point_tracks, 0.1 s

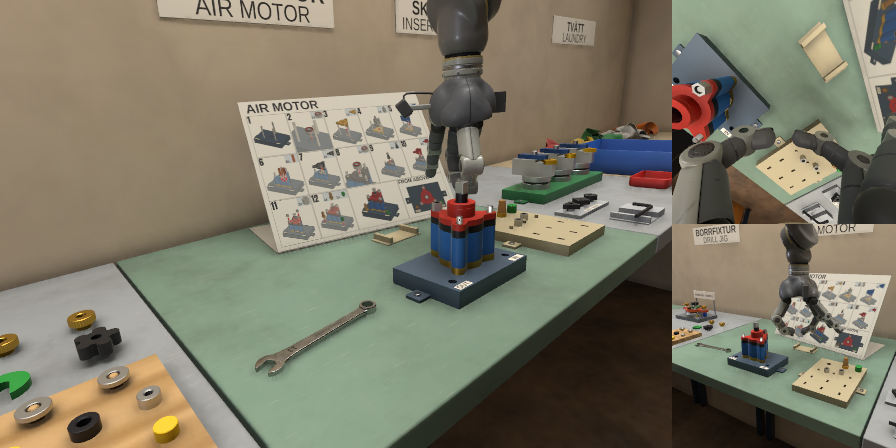R 206 -56 669, 7 96 28, 7 -28 96, 20, tips 0 -23 158, 30 125 156, 0 20 160, -30 125 157. Base. Camera 250, -7 -96 -28
0: (460.7, 114.2, 0.635)
1: (462.4, 191.7, 0.650)
2: (457.1, 186.8, 0.688)
3: (0.000, -0.023, 0.158)
4: (0.030, 0.125, 0.156)
5: (0.000, 0.020, 0.160)
6: (-0.030, 0.125, 0.157)
base: (0.000, 0.000, 0.000)

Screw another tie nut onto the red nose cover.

0: (472.0, 118.5, 0.652)
1: (476.8, 193.8, 0.667)
2: (464.6, 189.4, 0.705)
3: (0.000, -0.022, 0.157)
5: (0.000, 0.021, 0.159)
6: (-0.030, 0.124, 0.158)
